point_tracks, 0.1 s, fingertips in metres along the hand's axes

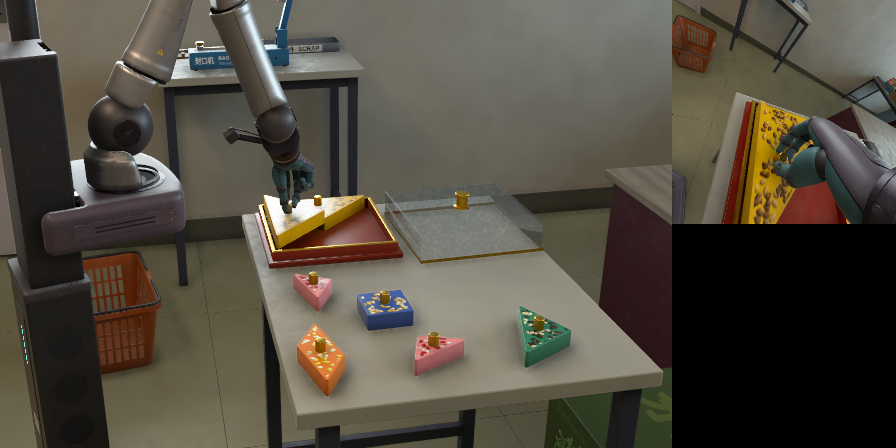R -102 -40 1915, 0 94 35, 23 -34 91, 9, tips 15 37 124, 23 62 123, 4 60 121, -10 40 66, -21 39 60. Base. Camera 792, 0 -92 -39
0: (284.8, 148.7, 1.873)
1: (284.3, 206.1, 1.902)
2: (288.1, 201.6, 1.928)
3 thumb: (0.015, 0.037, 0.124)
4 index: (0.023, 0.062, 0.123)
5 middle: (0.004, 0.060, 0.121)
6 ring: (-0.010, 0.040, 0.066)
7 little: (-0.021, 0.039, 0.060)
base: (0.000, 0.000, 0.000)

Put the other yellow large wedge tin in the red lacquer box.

0: (284.6, 151.3, 1.875)
1: (284.7, 207.9, 1.908)
2: (287.4, 204.7, 1.926)
3 thumb: (0.016, 0.049, 0.120)
4 index: (0.022, 0.057, 0.122)
5 middle: (0.004, 0.056, 0.119)
7 little: (-0.021, 0.039, 0.059)
